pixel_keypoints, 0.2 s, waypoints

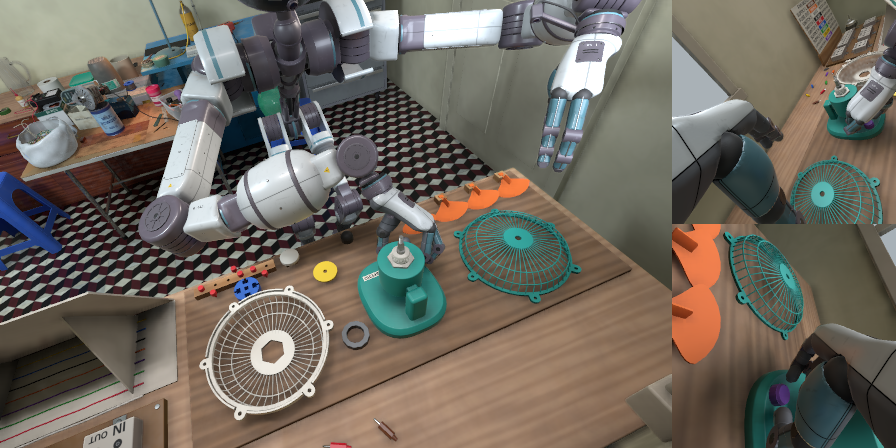R 152 82 726, -3 92 39, 93 17 -32, 22, tips 24 28 133, 25 88 135, 9 54 92. L 388 -150 604, 6 78 62, 43 -58 69, 119, tips 22 14 152, 30 -130 154, 6 -130 154. Base. Camera 1454, -13 -67 -73

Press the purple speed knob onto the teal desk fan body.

R575478502558551505579558502t500500500i500501500m500500500 L737270500 B500500500
